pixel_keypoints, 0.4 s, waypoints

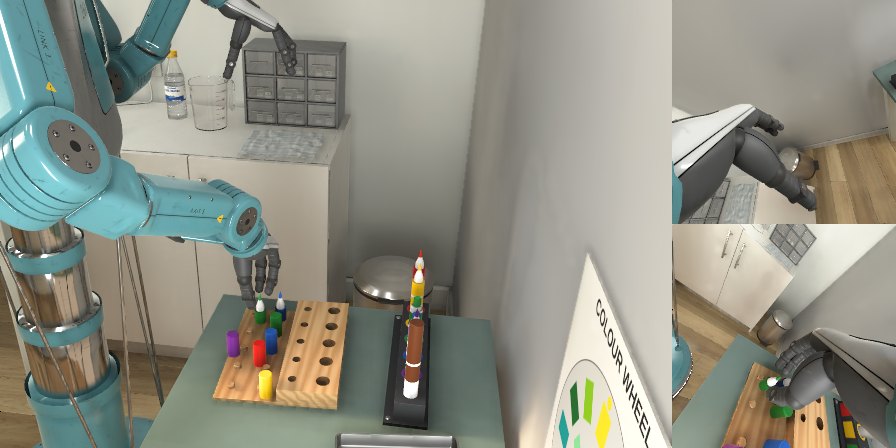R -125 110 1037, -2 89 45, 35 -42 84, 30, tips 15 24 124, 24 69 125, 7 69 125. L -139 -281 1191, -2 89 45, -94 13 -30, 96, tips 15 12 123, 21 -106 124, 4 -106 125. Base. Camera 630, 2 -89 -45

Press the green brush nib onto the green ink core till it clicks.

R420530515414641512429614515t500501500i500500500m500500500
